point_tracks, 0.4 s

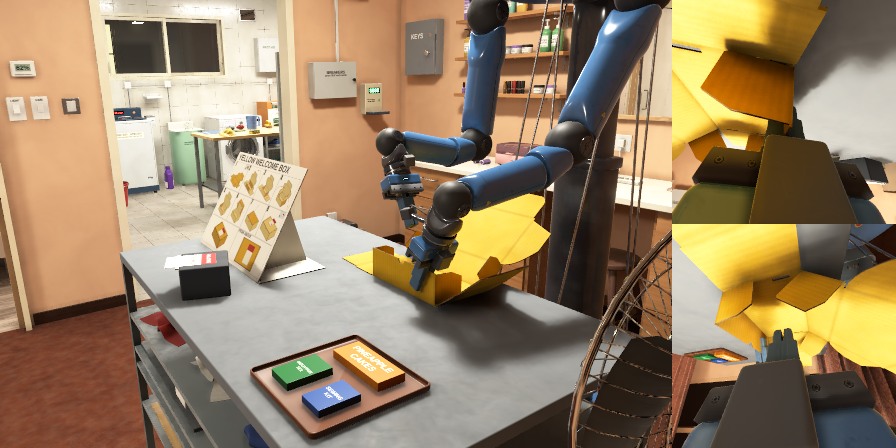R 189 -5 1345, 21 94 -27, 90 -8 43, 2. L 182 128 1172, -20 78 59, -85 16 -50, 7. Base. Camera 1316, -3 -96 -26
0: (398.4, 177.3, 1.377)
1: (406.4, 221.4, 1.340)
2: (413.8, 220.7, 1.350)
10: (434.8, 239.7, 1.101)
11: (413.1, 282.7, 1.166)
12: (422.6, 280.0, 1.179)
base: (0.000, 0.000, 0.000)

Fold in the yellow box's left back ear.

0: (421.7, 174.2, 1.373)
1: (406.9, 221.1, 1.355)
2: (433.7, 220.6, 1.404)
10: (435.1, 240.9, 1.103)
11: (414.5, 283.5, 1.169)
12: (421.5, 281.5, 1.179)
